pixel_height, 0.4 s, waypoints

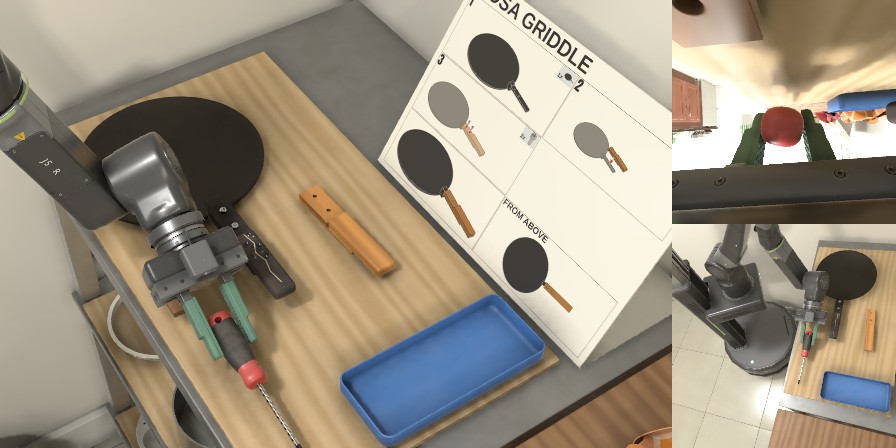R -120 945 697, 46 49 -74, 85 0 53, 33. Camera 996, 0 73 68, 100 0 0

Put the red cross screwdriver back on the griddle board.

R232352029497500498517
